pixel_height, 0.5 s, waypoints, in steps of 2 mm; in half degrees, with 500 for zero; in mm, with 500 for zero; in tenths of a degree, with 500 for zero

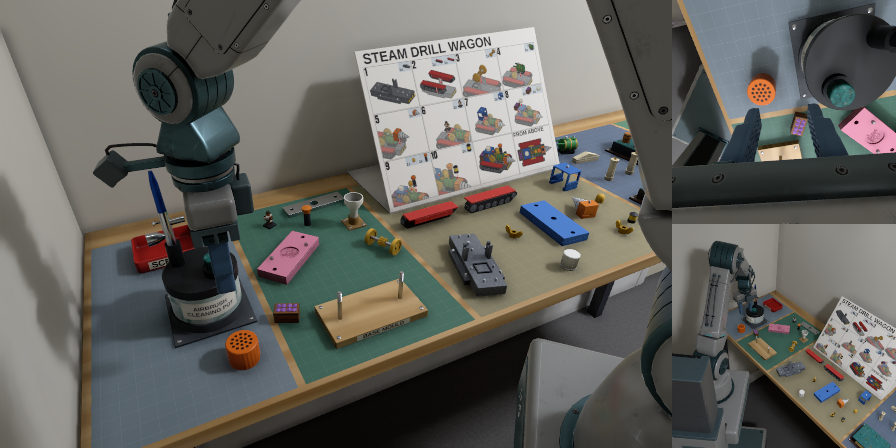R -144 343 432, -1 100 0, -31 -1 95, 44. Base. Camera 1267, -2 55 84, 100 3 0

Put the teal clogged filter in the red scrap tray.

R209240463500500500500 B500500500
